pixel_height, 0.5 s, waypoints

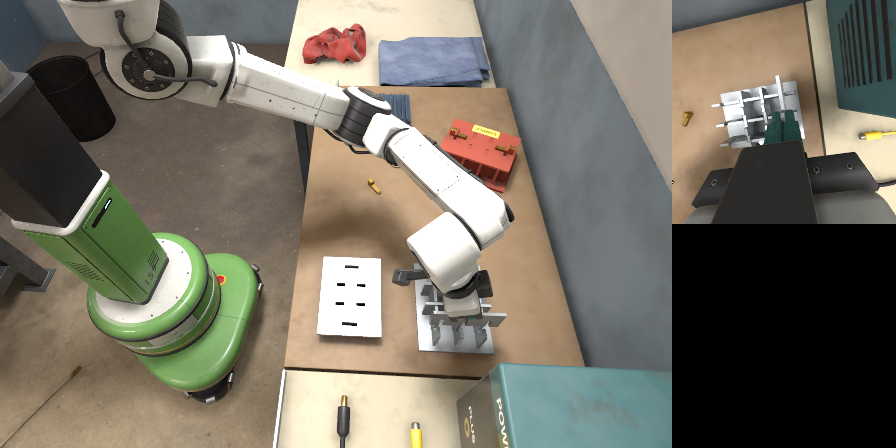R 222 676 271, 41 91 -2, -5 0 -100, 6. Base. Camera 823, -2 83 56, 100 3 0

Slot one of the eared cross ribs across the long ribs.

R464316108500500500494 B500500500
